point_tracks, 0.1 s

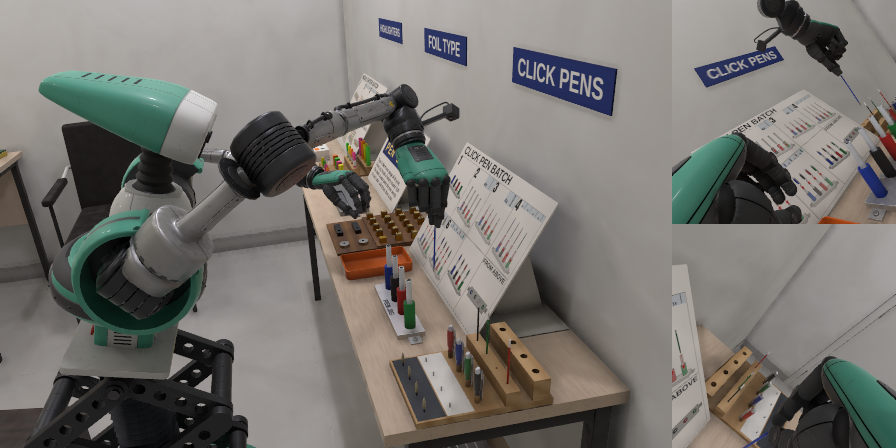R 176 -9 1007, 11 94 32, 28 28 -92, 0, tips 15 39 124, 17 53 126, 6 44 69, -10 41 62, -21 40 56. L 49 -32 1343, 57 81 -13, -57 51 65, 8, tips 15 -35 125, 21 -58 125, 4 -59 126, -12 -59 122, -28 -61 110. Base. Camera 1446, -8 -91 -40
0: (430.0, 151.8, 0.969)
1: (431.6, 216.5, 1.016)
2: (436.5, 219.5, 0.998)
3: (0.015, 0.039, 0.124)
4: (0.017, 0.053, 0.126)
5: (0.006, 0.044, 0.069)
6: (-0.010, 0.041, 0.062)
7: (-0.021, 0.040, 0.056)
10: (326.7, 169.1, 1.359)
11: (352.0, 212.5, 1.353)
12: (359.1, 206.3, 1.334)
13: (0.015, -0.035, 0.125)
14: (0.021, -0.058, 0.125)
15: (0.004, -0.059, 0.126)
16: (-0.012, -0.059, 0.122)
17: (-0.028, -0.061, 0.110)
base: (0.000, 0.000, 0.000)

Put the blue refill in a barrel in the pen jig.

0: (413.5, 145.2, 1.014)
1: (415.1, 207.1, 1.063)
2: (419.9, 209.9, 1.045)
3: (0.016, 0.044, 0.123)
4: (0.017, 0.048, 0.125)
10: (326.8, 169.2, 1.359)
11: (352.1, 212.6, 1.352)
12: (359.2, 206.4, 1.334)
14: (0.021, -0.058, 0.126)
